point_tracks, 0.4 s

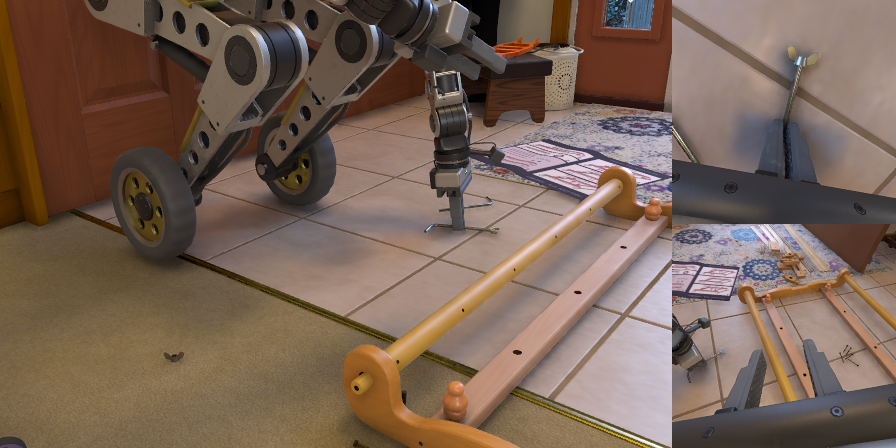R 210 -222 970, 79 33 51, 54 1 -84, 40. L 244 -2 1367, 15 93 33, -36 36 -86, 5. Camera 535, -3 -93 -38
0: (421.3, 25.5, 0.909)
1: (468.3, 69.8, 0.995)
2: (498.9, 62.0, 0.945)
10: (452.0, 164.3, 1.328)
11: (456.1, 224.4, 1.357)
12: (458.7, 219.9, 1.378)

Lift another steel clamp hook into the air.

0: (421.2, 25.3, 0.909)
1: (470.6, 63.1, 0.996)
2: (495.8, 69.0, 0.945)
10: (452.3, 155.9, 1.324)
11: (456.9, 216.4, 1.351)
12: (459.7, 213.1, 1.368)
